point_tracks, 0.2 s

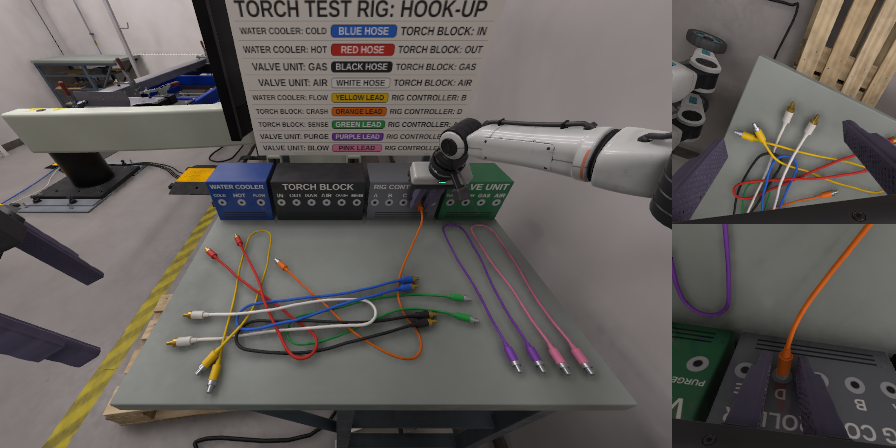R 240 -55 700, 1 41 91, -100 0 1, 27. L -338 116 332, 17 67 73, -56 -54 63, 128. Base. Head -2 41. Camera 492, 0 -76 -65
0: (434.3, 179.9, 0.590)
1: (427.5, 203.7, 0.700)
2: (410.8, 203.7, 0.700)
10: (-24.5, 259.3, 0.245)
11: (88.5, 272.5, 0.378)
12: (79.8, 357.3, 0.286)
base: (0.000, 0.000, 0.000)
head: (-0.027, 0.710)

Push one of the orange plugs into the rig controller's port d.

0: (434.2, 180.1, 0.590)
1: (428.1, 204.0, 0.700)
2: (410.1, 204.0, 0.700)
10: (-24.7, 259.1, 0.245)
11: (88.4, 272.4, 0.378)
12: (79.7, 357.2, 0.285)
